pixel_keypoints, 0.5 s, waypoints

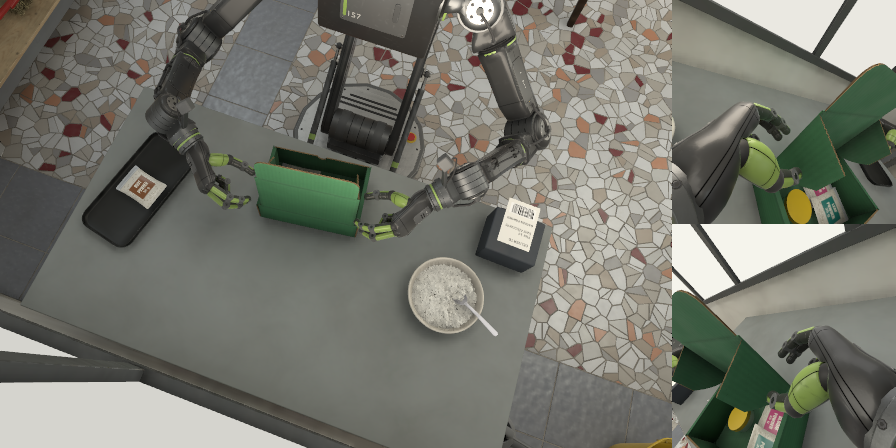R -192 -84 1046, 88 26 40, -14 94 -31, 49, tips 15 15 124, 24 80 125, 6 79 125, -10 41 63, -21 39 57. L 63 -28 1038, -88 -14 46, 31 -90 31, 49, tips 15 -14 124, 24 -78 125, 6 -77 125, -10 -41 63, -21 -39 56. Base. Camera 1134, 4 -31 -95

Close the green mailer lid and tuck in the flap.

R340398507398416500388454503t500502501i500496501m500498501r500499502l500500502 L603484505549465498546505500t500497499i500502500m500501500r500501503l501500503 B500500500
